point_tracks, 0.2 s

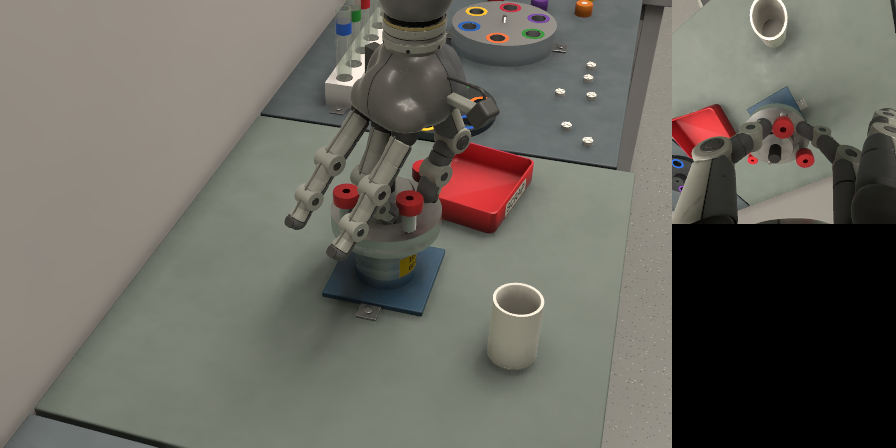R 77 -31 964, 2 80 60, -78 39 -49, 33, tips 0 -29 176, 30 119 162, 0 27 178, -30 124 157. Camera 711, -2 -79 -61
0: (411.1, 93.7, 0.891)
1: (425.9, 184.6, 0.977)
2: (389.0, 203.1, 0.951)
3: (0.000, -0.029, 0.176)
4: (0.030, 0.119, 0.162)
5: (0.000, 0.027, 0.178)
6: (-0.030, 0.124, 0.157)

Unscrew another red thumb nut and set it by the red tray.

0: (411.2, 93.7, 0.891)
1: (423.1, 186.0, 0.974)
2: (392.2, 201.6, 0.953)
3: (0.000, -0.024, 0.176)
4: (0.030, 0.124, 0.157)
5: (0.000, 0.023, 0.178)
6: (-0.030, 0.124, 0.158)
